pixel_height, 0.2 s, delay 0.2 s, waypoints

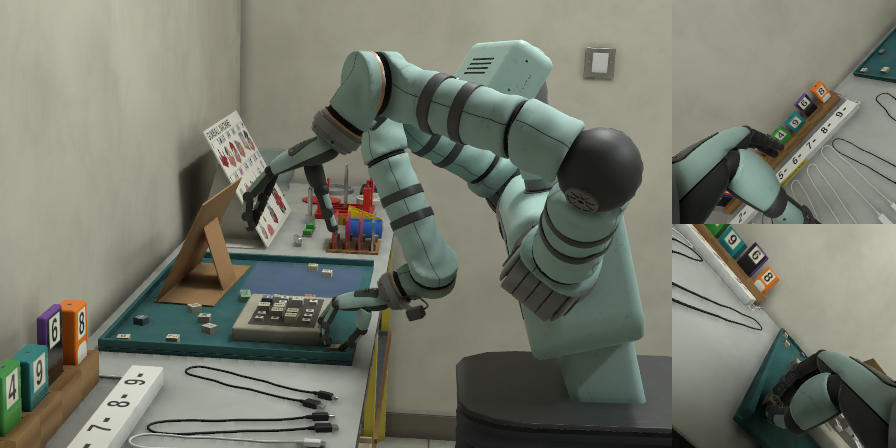R 18 587 1747, -33 94 9, -93 -34 13, 14, tips 13 26 104, 17 53 105, 3 53 105. L -45 300 1353, 0 100 0, 100 0 -8, 81, tips 13 10 103, 18 -89 104, 3 -90 105. Base. Camera 616, 1 22 98, 100 -3 0

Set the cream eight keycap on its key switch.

R331315072500500500486t500503500i500499500m500499500 L291221316500500500500 B500500500
